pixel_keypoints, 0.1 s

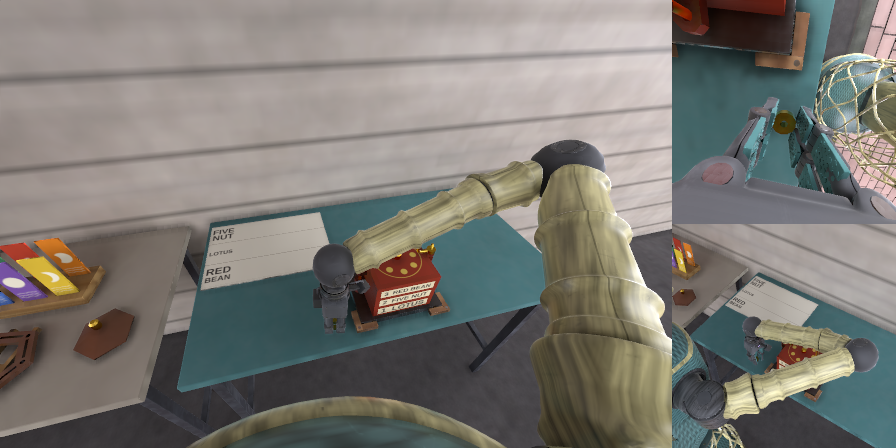R -4 255 668, 0 74 67, 4 67 -74, 25. Base. Head -10 41. Camera 695, 0 -75 -66

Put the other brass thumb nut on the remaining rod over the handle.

R500582453499619446501631473 B500500500 E501500
